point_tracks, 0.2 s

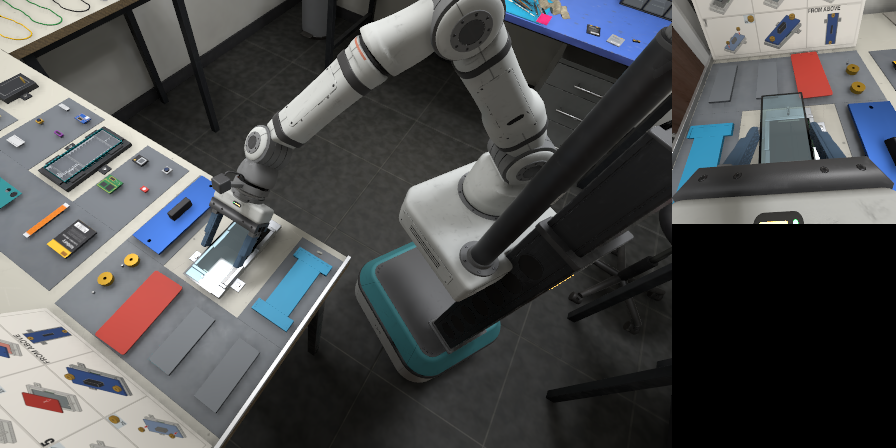R -225 53 701, -45 87 22, -84 -49 23, 72. Base. Camera 700, 7 -52 -85
0: (246.0, 196.6, 0.675)
1: (240.5, 261.7, 0.690)
2: (204.9, 238.2, 0.711)
base: (0.000, 0.000, 0.000)

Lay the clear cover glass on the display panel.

0: (255.1, 185.9, 0.702)
1: (249.0, 248.2, 0.718)
2: (216.2, 227.2, 0.738)
